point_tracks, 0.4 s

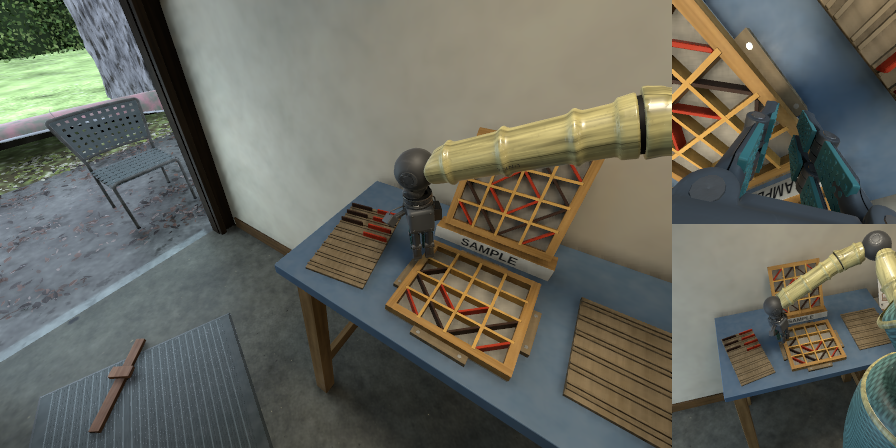R 219 60 755, 24 75 62, 2 -64 77, 24. Base. Camera 609, -4 -77 -64
0: (417.7, 209.9, 0.680)
1: (422.5, 252.5, 0.738)
2: (419.1, 240.3, 0.771)
base: (0.000, 0.000, 0.000)

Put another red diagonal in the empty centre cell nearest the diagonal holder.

0: (386.4, 193.9, 0.734)
1: (391.1, 236.4, 0.786)
2: (393.5, 225.6, 0.820)
base: (0.000, 0.000, -0.001)
